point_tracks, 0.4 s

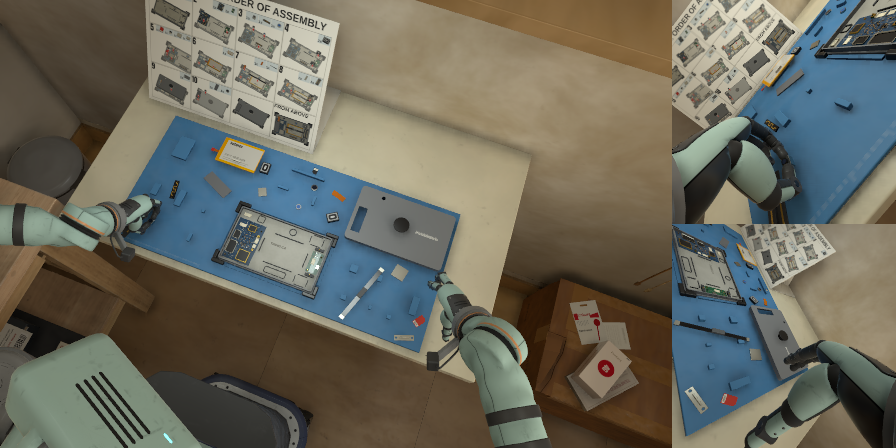R 189 155 883, -3 37 93, -15 -92 36, 81, tips 13 -10 103, 18 89 104, 3 90 105. L -396 -5 1043, -3 36 93, -45 83 -34, 2, tips 15 -28 90, 16 -49 91, 6 -37 58. Base. Camera 996, 3 -36 -93
0: (456.1, 292.8, 0.772)
1: (445.3, 336.2, 0.865)
2: (432.6, 281.7, 0.901)
3: (0.013, -0.010, 0.103)
4: (0.018, 0.089, 0.104)
5: (0.003, 0.090, 0.105)
10: (130.0, 197.4, 0.931)
11: (147.2, 224.8, 1.039)
12: (153.2, 216.3, 1.047)
13: (0.015, -0.028, 0.090)
14: (0.016, -0.049, 0.091)
15: (0.006, -0.037, 0.058)
base: (0.000, 0.000, 0.000)

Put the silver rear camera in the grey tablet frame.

0: (456.1, 292.9, 0.771)
1: (445.3, 336.3, 0.865)
2: (432.7, 281.8, 0.901)
10: (128.5, 196.0, 0.926)
11: (146.2, 223.2, 1.034)
12: (151.6, 215.5, 1.041)
13: (0.015, -0.033, 0.089)
14: (0.016, -0.045, 0.090)
15: (0.006, -0.037, 0.056)
